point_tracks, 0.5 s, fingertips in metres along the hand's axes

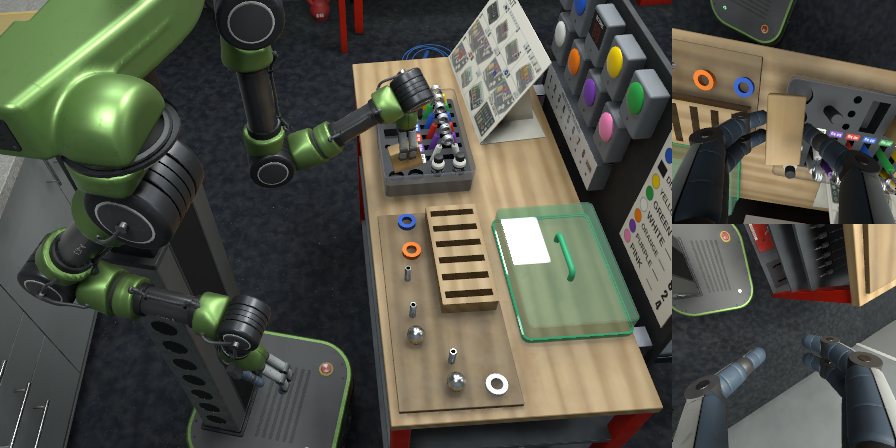R -130 316 1194, 39 64 66, 88 -6 -46, 40, tips 0 -29 145, 12 28 146, -12 28 146. L 168 -188 1479, 8 65 75, -13 -74 66, 33, tips 0 25 145, 12 -25 146, -12 -25 147. Base. Camera 2077, -6 -63 -78
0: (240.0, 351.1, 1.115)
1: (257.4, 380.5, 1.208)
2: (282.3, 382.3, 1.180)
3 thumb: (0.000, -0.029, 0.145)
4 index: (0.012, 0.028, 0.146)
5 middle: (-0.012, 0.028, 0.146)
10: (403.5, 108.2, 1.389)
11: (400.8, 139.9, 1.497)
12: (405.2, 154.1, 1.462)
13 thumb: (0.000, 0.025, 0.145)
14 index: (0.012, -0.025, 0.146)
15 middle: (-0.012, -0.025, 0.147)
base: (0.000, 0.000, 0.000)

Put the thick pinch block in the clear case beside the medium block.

0: (240.2, 351.1, 1.115)
1: (257.6, 380.4, 1.208)
2: (282.5, 382.3, 1.180)
10: (411.7, 70.0, 1.481)
11: (399.0, 98.8, 1.591)
12: (400.2, 109.5, 1.570)
13 thumb: (0.000, 0.013, 0.141)
14 index: (0.012, -0.014, 0.143)
15 middle: (-0.012, -0.014, 0.144)
